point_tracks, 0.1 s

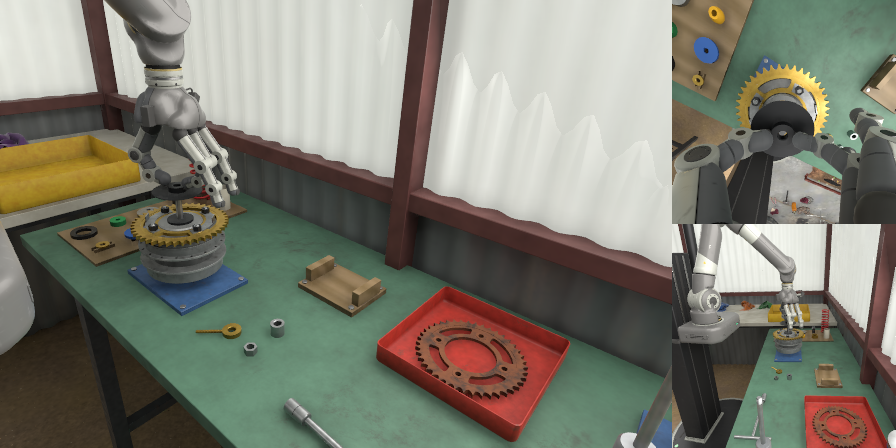R -290 -72 804, -4 90 43, 97 14 -19, 23, tips 0 -26 158, 30 94 176, 0 21 161, -30 95 176. Base. Camera 1243, 5 -90 -44
0: (168.4, 117.9, 0.752)
1: (165.7, 182.4, 0.808)
2: (187.2, 185.2, 0.800)
3: (0.000, -0.026, 0.158)
4: (0.030, 0.094, 0.176)
5: (0.000, 0.021, 0.161)
6: (-0.030, 0.095, 0.176)
base: (0.000, 0.000, 0.000)

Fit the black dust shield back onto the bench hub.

0: (169.1, 123.8, 0.757)
1: (170.0, 188.0, 0.811)
2: (184.0, 189.9, 0.806)
3: (0.000, -0.018, 0.154)
4: (0.030, 0.094, 0.177)
5: (0.000, 0.007, 0.154)
